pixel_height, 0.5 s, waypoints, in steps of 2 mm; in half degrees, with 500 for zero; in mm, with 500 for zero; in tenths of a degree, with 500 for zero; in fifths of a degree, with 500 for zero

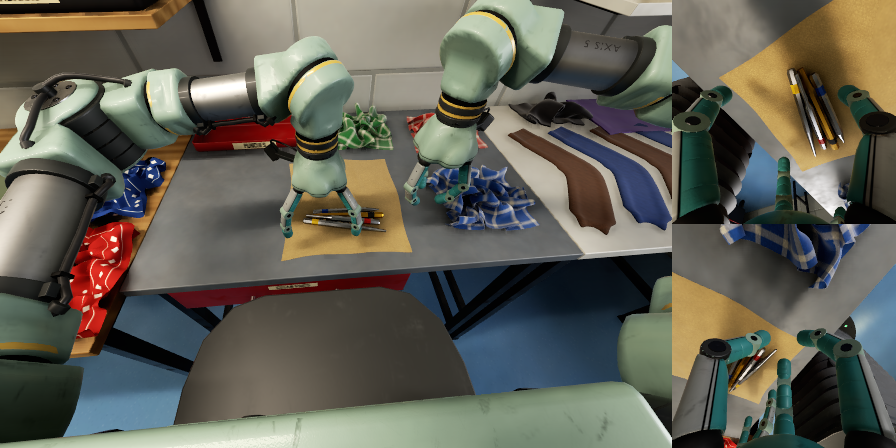R 170 334 340, 0 100 0, 7 0 -100, 36, tips 0 -26 146, 22 13 147, -23 13 147. L -28 368 313, 0 100 0, -4 0 100, 129, tips 0 74 148, 62 -36 148, -62 -36 148. Base. Head -5 51. Camera 1212, 0 78 62, 100 0 0

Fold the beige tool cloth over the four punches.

R416205436500503500501t500500500i501500500m499500500 L313220422500495499487t500490499i493503499m505503499 B500500500
